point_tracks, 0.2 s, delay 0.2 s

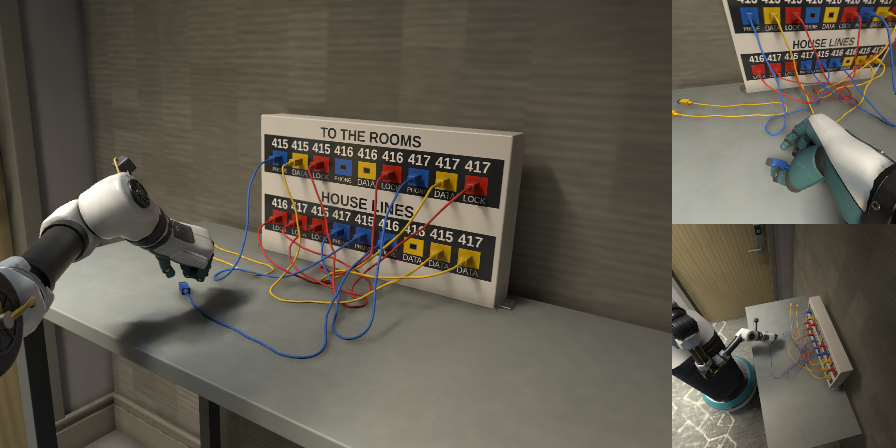R -259 78 933, -27 64 72, 90 -9 42, 16, tips 15 25 124, 15 68 125, 7 44 75, -10 40 66, -21 39 60. Base. Camera 1219, 3 -97 -26
0: (188.7, 223.7, 0.847)
1: (172.3, 269.8, 0.926)
2: (193.7, 267.2, 0.941)
3: (0.015, 0.025, 0.124)
4: (0.015, 0.068, 0.125)
5: (0.007, 0.044, 0.075)
6: (-0.010, 0.040, 0.066)
7: (-0.021, 0.039, 0.060)
base: (0.000, 0.000, 0.000)

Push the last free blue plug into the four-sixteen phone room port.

0: (188.7, 223.9, 0.848)
1: (172.3, 269.9, 0.927)
2: (193.8, 267.3, 0.942)
4: (0.015, 0.069, 0.125)
7: (-0.022, 0.039, 0.060)
